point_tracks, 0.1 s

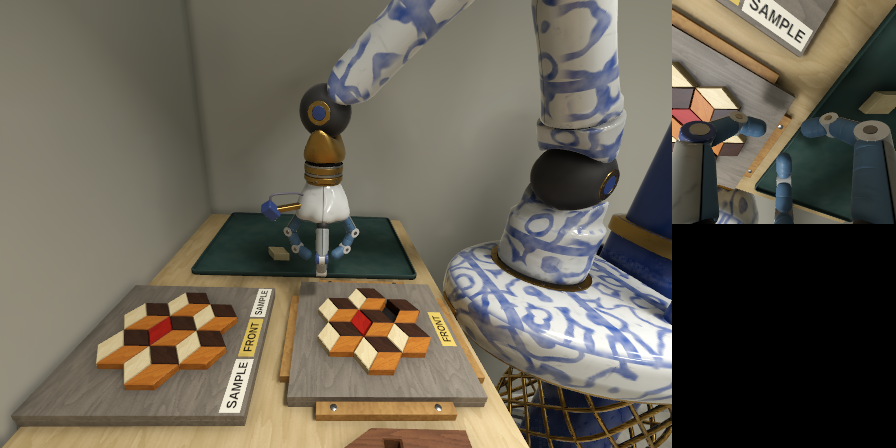R -27 68 535, -5 91 41, -5 -41 91, 42, tips 0 -30 133, 25 14 133, -25 14 132. Base. Camera 338, 5 -91 -41
0: (321.9, 197.4, 0.486)
1: (320.1, 271.3, 0.507)
2: (319.9, 252.7, 0.563)
3: (0.000, -0.030, 0.133)
4: (0.025, 0.014, 0.133)
5: (-0.025, 0.014, 0.132)
base: (0.000, 0.000, 0.000)

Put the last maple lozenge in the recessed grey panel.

0: (297.5, 189.9, 0.525)
1: (299.8, 258.7, 0.547)
2: (294.8, 242.8, 0.601)
4: (0.026, 0.015, 0.133)
5: (-0.024, 0.014, 0.132)
